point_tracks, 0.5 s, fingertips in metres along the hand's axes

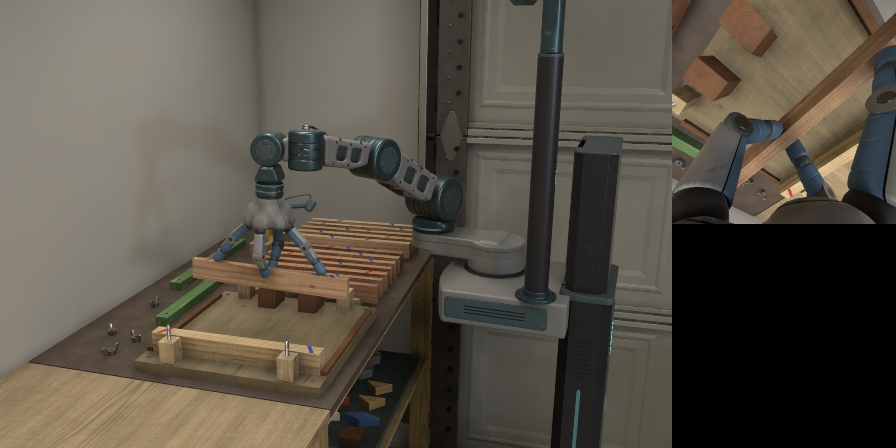R -146 96 1582, -4 97 24, -32 22 -92, 10, tips 0 -15 156, 120 0 141, 0 14 157, -120 0 141. Base. Camera 679, -1 -96 -27
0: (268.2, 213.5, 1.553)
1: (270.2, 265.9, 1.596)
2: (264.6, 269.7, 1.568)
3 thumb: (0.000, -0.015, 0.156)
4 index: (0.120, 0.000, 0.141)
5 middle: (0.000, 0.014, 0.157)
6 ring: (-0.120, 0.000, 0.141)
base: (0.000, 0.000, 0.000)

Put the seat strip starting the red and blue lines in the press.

0: (245.6, 237.6, 1.451)
1: (246.3, 293.5, 1.489)
2: (242.1, 296.5, 1.471)
3 thumb: (0.000, 0.010, 0.140)
4 index: (0.115, 0.000, 0.145)
5 middle: (0.000, -0.022, 0.129)
6 ring: (-0.113, 0.000, 0.146)
